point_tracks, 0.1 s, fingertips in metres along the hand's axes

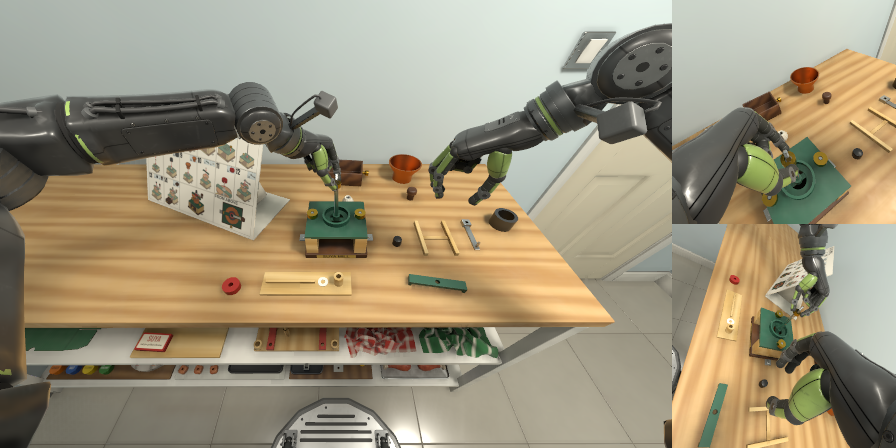R 212 -53 408, -1 70 72, -90 -32 30, 40, tips 15 19 124, 24 74 125, 7 75 125, -10 41 66, -21 39 59. L -1 -96 520, 39 71 59, -25 70 -67, 8, tips 15 -30 124, 15 -63 125, 6 -44 68, -10 -41 60, -22 -40 54. Base. Head 0 46. Camera 499, 0 -70 -72
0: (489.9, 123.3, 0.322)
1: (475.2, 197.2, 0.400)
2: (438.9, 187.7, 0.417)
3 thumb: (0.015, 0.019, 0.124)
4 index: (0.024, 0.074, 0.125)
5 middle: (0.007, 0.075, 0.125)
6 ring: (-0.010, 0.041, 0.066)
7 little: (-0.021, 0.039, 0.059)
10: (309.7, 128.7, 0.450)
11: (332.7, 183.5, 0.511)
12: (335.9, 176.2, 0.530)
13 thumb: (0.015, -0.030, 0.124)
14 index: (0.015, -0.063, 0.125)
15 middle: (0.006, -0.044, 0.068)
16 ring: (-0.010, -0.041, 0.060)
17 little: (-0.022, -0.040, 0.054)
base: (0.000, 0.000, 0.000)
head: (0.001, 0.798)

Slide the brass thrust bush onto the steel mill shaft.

0: (490.1, 123.4, 0.322)
1: (475.3, 197.3, 0.399)
2: (439.1, 187.8, 0.417)
3 thumb: (0.015, 0.020, 0.124)
4 index: (0.024, 0.075, 0.125)
6 ring: (-0.010, 0.041, 0.065)
7 little: (-0.022, 0.040, 0.059)
10: (310.4, 137.2, 0.462)
11: (333.2, 188.6, 0.526)
12: (335.5, 183.4, 0.539)
13 thumb: (0.016, -0.033, 0.123)
14 index: (0.015, -0.060, 0.124)
17 little: (-0.021, -0.040, 0.054)
head: (0.002, 0.798)
